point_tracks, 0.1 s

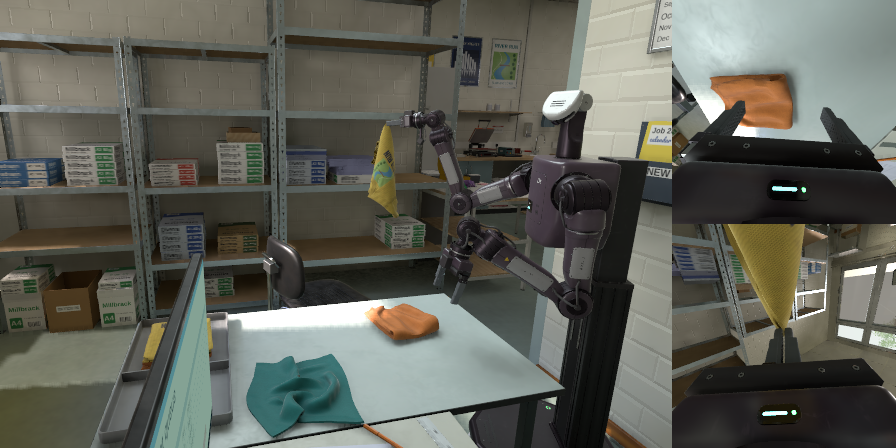R 235 -438 1854, -82 -4 56, -56 19 -81, 3. L 341 207 1318, -26 93 27, 21 33 -92, 110. Base. Camera 662, 2 -97 -24
0: (414.5, 120.0, 1.786)
1: (390.1, 122.5, 1.863)
2: (387.7, 122.5, 1.845)
10: (457.8, 254.7, 1.286)
11: (454.6, 300.1, 1.258)
12: (435.9, 280.3, 1.378)
base: (0.000, 0.000, 0.000)

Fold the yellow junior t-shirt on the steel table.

0: (414.5, 120.0, 1.787)
1: (390.1, 122.5, 1.863)
2: (387.8, 122.5, 1.846)
10: (457.9, 254.7, 1.286)
11: (454.7, 300.1, 1.258)
12: (435.9, 280.3, 1.378)
